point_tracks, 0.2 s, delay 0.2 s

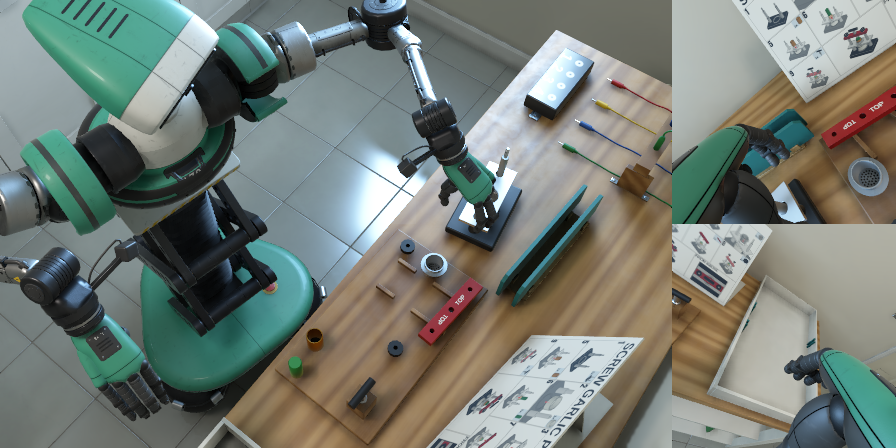R -301 227 1096, 1 50 86, 65 65 -39, 96, tips 15 -12 123, 21 106 124, 4 106 125, -13 107 122, -28 104 102. L 247 -22 1393, 2 50 87, -76 -56 34, 68, tips 15 -5 124, 24 -88 125, 6 -89 126, -10 -40 66, -21 -39 60. Base. Camera 2223, -2 -50 -86
0: (116.1, 343.3, 0.992)
1: (117.8, 344.2, 1.118)
2: (159.0, 399.8, 1.073)
3: (0.015, -0.012, 0.123)
4: (0.021, 0.106, 0.124)
5: (0.004, 0.106, 0.125)
6: (-0.013, 0.107, 0.122)
7: (-0.028, 0.104, 0.102)
10: (470.9, 177.5, 1.289)
11: (443.4, 199.4, 1.408)
12: (480.6, 224.5, 1.378)
13: (0.015, -0.005, 0.124)
14: (0.024, -0.088, 0.125)
15: (0.006, -0.089, 0.126)
16: (-0.010, -0.040, 0.066)
17: (-0.021, -0.039, 0.060)
base: (0.000, 0.000, 0.000)

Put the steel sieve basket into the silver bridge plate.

0: (116.1, 343.0, 0.991)
1: (117.9, 344.0, 1.117)
2: (159.2, 399.6, 1.072)
10: (445.8, 221.1, 1.319)
11: (422.0, 237.7, 1.439)
12: (454.8, 266.2, 1.406)
14: (0.024, -0.089, 0.125)
